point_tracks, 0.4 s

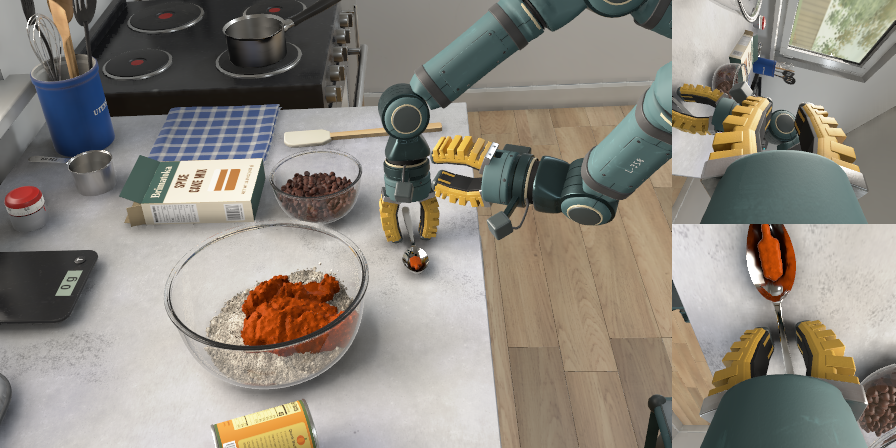R 116 11 1357, 9 90 43, -100 9 0, 27. L 144 -76 1165, -90 -18 39, -11 -78 -62, 28. Camera 813, -8 -81 -57
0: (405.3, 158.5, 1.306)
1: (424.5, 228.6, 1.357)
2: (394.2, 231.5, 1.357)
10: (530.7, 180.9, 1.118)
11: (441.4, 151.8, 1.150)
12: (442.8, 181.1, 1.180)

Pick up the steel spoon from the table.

0: (405.2, 159.9, 1.307)
1: (415.6, 230.8, 1.358)
2: (402.9, 232.0, 1.358)
10: (530.7, 180.9, 1.118)
11: (441.4, 152.0, 1.151)
12: (442.7, 180.8, 1.180)
